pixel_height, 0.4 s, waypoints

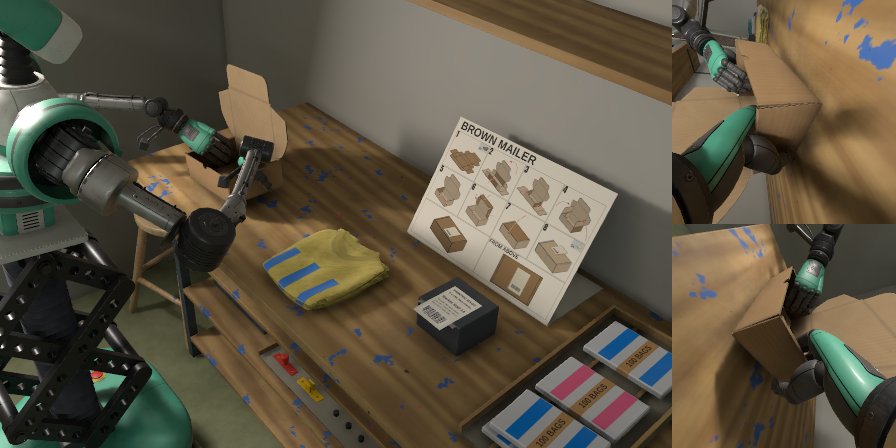R -180 996 1591, 34 89 31, -59 -5 81, 27, tips 15 25 124, 21 66 125, 5 67 125, -13 68 123, -28 71 110. L -312 1038 1774, 58 75 33, -57 8 82, 4, tips 15 -34 124, 21 -53 125, 5 -53 126, -12 -52 122, -28 -54 109. Base. Camera 1060, 0 58 82, 100 0 0

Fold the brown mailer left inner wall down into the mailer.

R262167120490531527508t500497500i500506500m499505500r501505499l501504499 L220162011500500501496t502480493i499509496m500506497r500502499l500500500 B500500500
